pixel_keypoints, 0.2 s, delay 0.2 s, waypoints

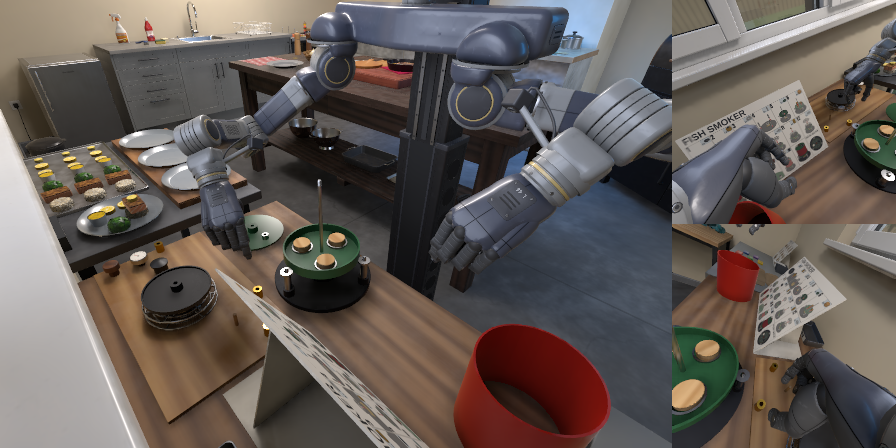R -184 45 715, 19 80 58, 30 51 -80, 24, tips 15 19 124, 15 74 125, 7 44 74, -10 40 66, -22 39 59. L 155 37 483, -19 58 79, 86 -28 42, 9, tips 15 -30 124, 15 -64 126, 6 -44 74, -10 -40 66, -21 -39 60. Base. Camera 582, 0 -83 -56

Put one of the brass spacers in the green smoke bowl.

R375523548408572541408590550t500505500i500496500m500500500r500500499l500500499 L657454501t500500500i500500500m500501500r500499499l500500499 B499499500
